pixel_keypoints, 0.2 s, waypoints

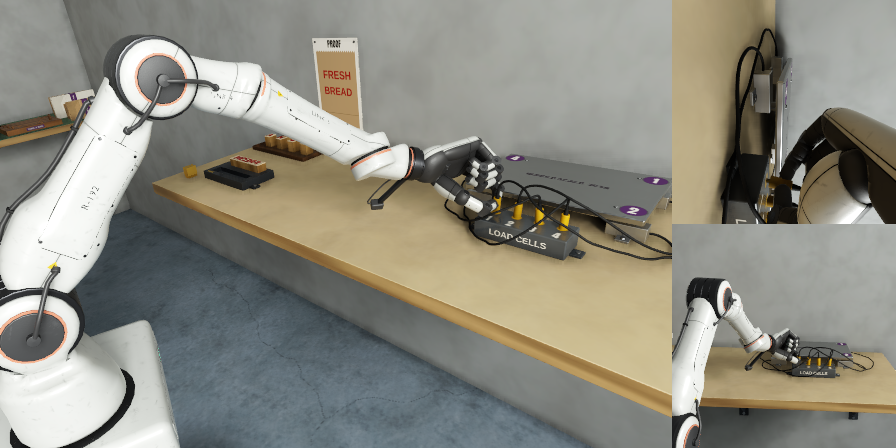R 335 -41 930, 79 59 -15, 54 -58 61, 0, tips 24 51 155, 26 79 157, 9 64 89, -14 61 80, -31 59 73. Camera 475, -9 -89 -45

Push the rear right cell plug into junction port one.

R614425504660480504663472504t505530482i506472481m500500500r500500500l501500500
